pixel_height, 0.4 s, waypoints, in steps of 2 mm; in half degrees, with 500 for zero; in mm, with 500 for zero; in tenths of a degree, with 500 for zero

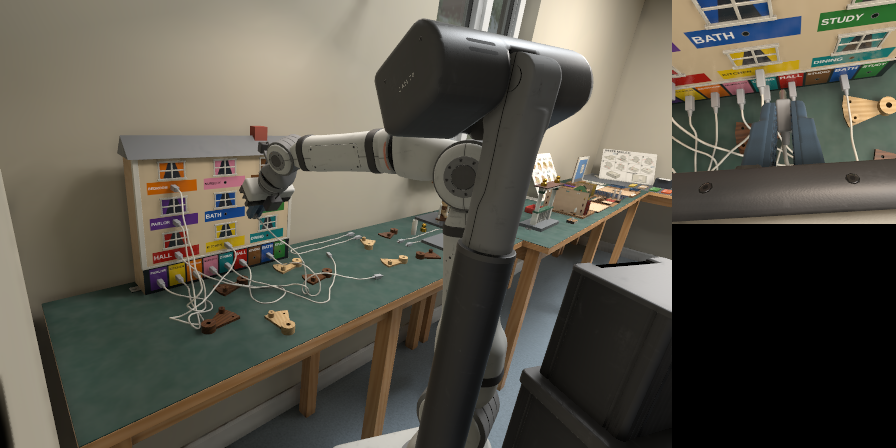R -179 281 864, -41 75 52, 78 -1 63, 11. Base. Camera 1246, 3 32 95, 100 -9 0

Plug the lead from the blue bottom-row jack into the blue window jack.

R235215474500494501489 B499500500
